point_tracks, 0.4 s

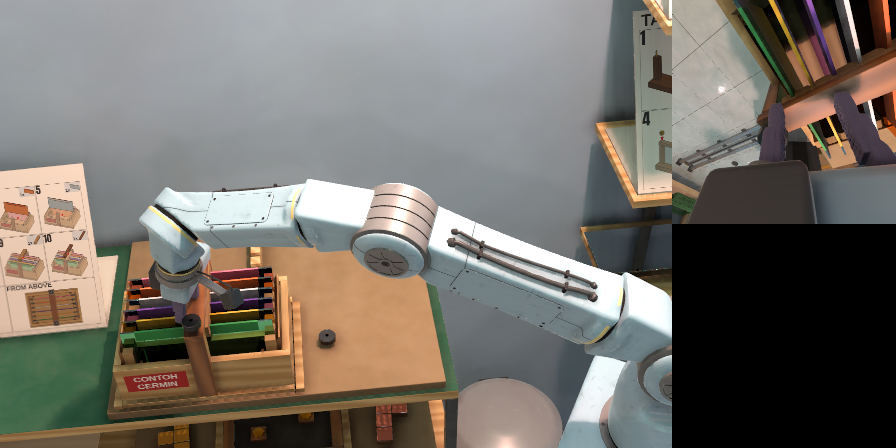R -238 138 1415, -7 73 68, 24 -65 72, 44. Base. Camera 1218, -7 -75 -66
0: (177.4, 257.9, 1.333)
1: (173.4, 327.6, 1.392)
2: (188.4, 297.6, 1.438)
base: (0.000, 0.000, 0.000)

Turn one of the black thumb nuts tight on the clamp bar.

0: (199.9, 257.4, 1.331)
1: (194.9, 327.2, 1.390)
2: (209.3, 297.2, 1.436)
